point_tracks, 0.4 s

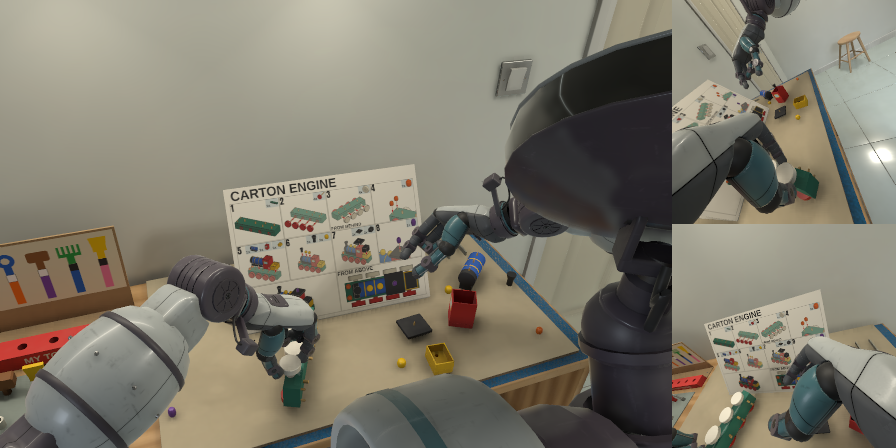R 148 67 1000, -71 69 13, -19 -36 91, 34, tips 22 20 154, 21 95 155, 9 55 92. L -79 237 921, 0 81 58, -77 37 -52, 19, tips 21 -31 153, 23 -85 155, 9 -56 79. Base. Camera 822, 2 -83 -56
0: (460.8, 214.3, 0.984)
1: (418.2, 265.0, 0.975)
2: (409.1, 252.8, 1.025)
3: (0.022, 0.020, 0.154)
4: (0.021, 0.095, 0.155)
5: (0.009, 0.055, 0.092)
10: (285.8, 310.0, 0.851)
11: (279.9, 365.7, 0.911)
12: (298.3, 354.4, 0.931)
13: (0.021, -0.031, 0.153)
14: (0.023, -0.085, 0.155)
15: (0.009, -0.056, 0.079)
base: (0.000, 0.000, 0.000)

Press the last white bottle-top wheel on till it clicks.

0: (460.9, 214.4, 0.984)
1: (418.3, 265.0, 0.975)
2: (409.2, 252.9, 1.024)
3: (0.022, 0.021, 0.154)
10: (285.9, 312.9, 0.855)
11: (283.7, 365.9, 0.918)
12: (294.9, 359.0, 0.931)
13: (0.022, -0.037, 0.151)
14: (0.024, -0.078, 0.154)
